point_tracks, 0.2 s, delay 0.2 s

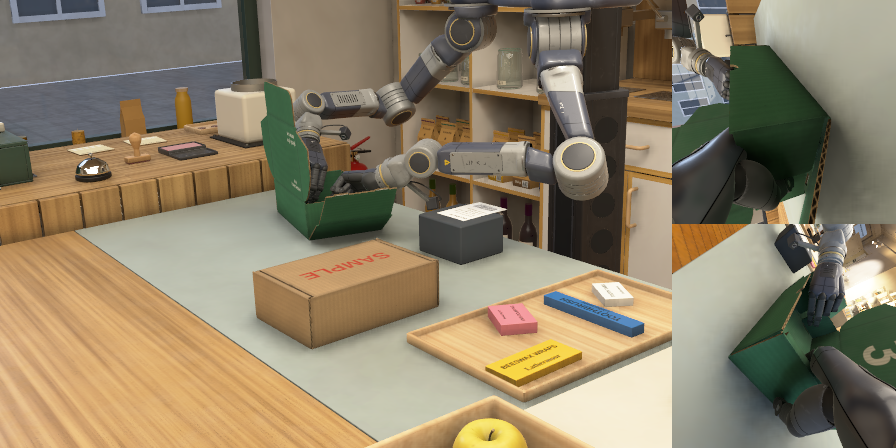R -66 -60 2027, -24 97 9, 35 18 -92, 4, tips 16 43 121, 21 62 124, 4 62 123, -12 63 121, -28 64 110. L -5 -8 1801, -73 68 -6, 32 26 -91, 0, tips 14 -42 123, 19 -54 125, 5 -53 124, -10 -43 56, -22 -42 51. Base. Camera 1338, -5 -96 -28
0: (319.1, 147.2, 2.016)
1: (305.0, 196.5, 2.038)
2: (308.2, 198.0, 2.016)
3: (0.016, 0.043, 0.121)
4: (0.021, 0.062, 0.124)
5: (0.004, 0.062, 0.123)
6: (-0.012, 0.063, 0.121)
7: (-0.028, 0.064, 0.110)
10: (374.9, 180.0, 1.809)
11: (334.3, 220.5, 1.792)
12: (331.2, 218.0, 1.810)
13: (0.014, -0.042, 0.123)
14: (0.019, -0.054, 0.125)
15: (0.005, -0.053, 0.124)
16: (-0.010, -0.043, 0.056)
17: (-0.022, -0.042, 0.051)
base: (0.000, 0.000, 0.000)

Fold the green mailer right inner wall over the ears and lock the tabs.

0: (315.4, 144.8, 2.030)
1: (305.0, 195.3, 2.035)
2: (308.0, 195.3, 2.016)
3: (0.017, 0.067, 0.109)
4: (0.020, 0.049, 0.119)
5: (0.005, 0.055, 0.120)
6: (-0.012, 0.058, 0.120)
7: (-0.028, 0.063, 0.109)
10: (375.8, 186.4, 1.809)
11: (334.6, 226.2, 1.793)
12: (331.6, 223.6, 1.811)
13: (0.020, -0.073, 0.105)
14: (0.020, -0.035, 0.116)
15: (0.005, -0.037, 0.115)
16: (-0.011, -0.042, 0.056)
base: (0.000, 0.000, 0.001)
